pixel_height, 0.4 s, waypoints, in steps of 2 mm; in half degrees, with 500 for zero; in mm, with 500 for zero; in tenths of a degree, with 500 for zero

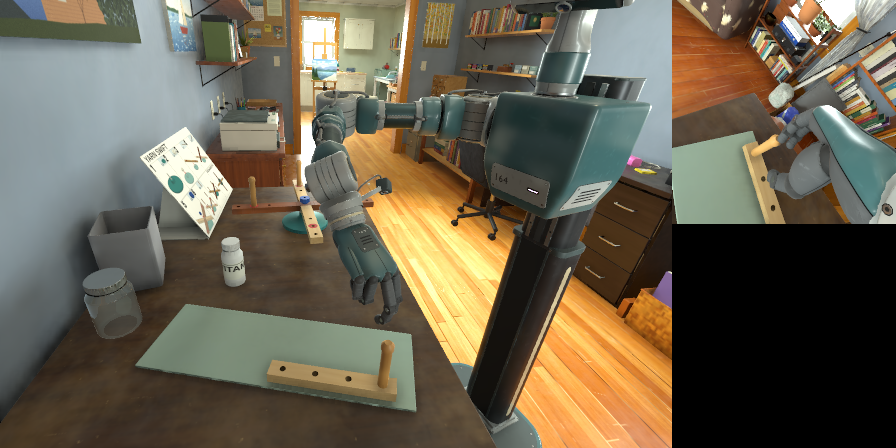R 74 371 431, 2 100 -5, 56 -6 -82, 39, tips 15 20 124, 21 74 125, 4 74 125, -11 43 55, -22 42 51. Base. Camera 1318, 1 46 89, 100 -3 0

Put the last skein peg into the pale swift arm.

R390327468499492500499t500500500r500500500l501499501 B500500500
